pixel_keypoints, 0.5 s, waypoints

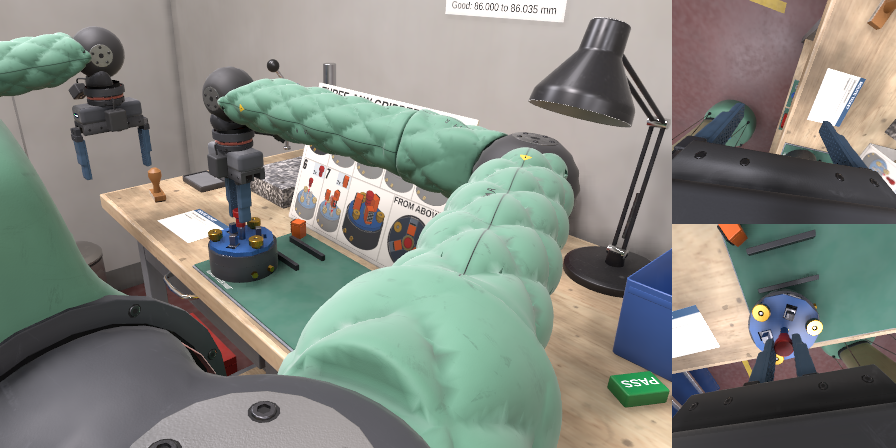R -171 -21 991, 0 91 41, 63 32 -71, 24. L -417 -111 1065, 1 91 42, 74 -28 61, 105. Camera 508, 0 -91 -41

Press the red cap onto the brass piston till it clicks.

R398385501397475504412489497 L271319499
